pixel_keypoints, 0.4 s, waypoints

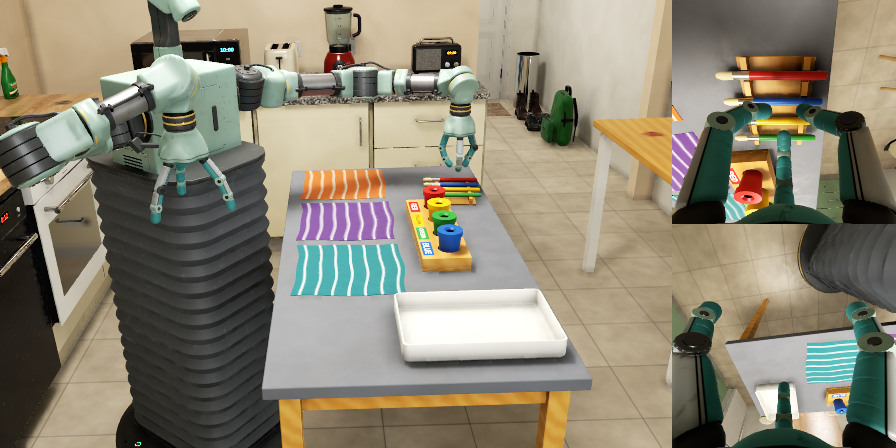R -284 -42 1310, 3 91 41, 61 -34 72, 142, tips 0 -82 147, 71 41 147, -71 41 147. L 356 -175 1971, 3 91 41, 91 -20 37, 33, tips 0 25 147, 21 -12 146, -22 -12 146. Base. Camera 739, -3 -91 -41

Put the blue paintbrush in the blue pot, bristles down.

R346378500 L618379514624434514607439513t500500499i500500500m500500500 B500500500
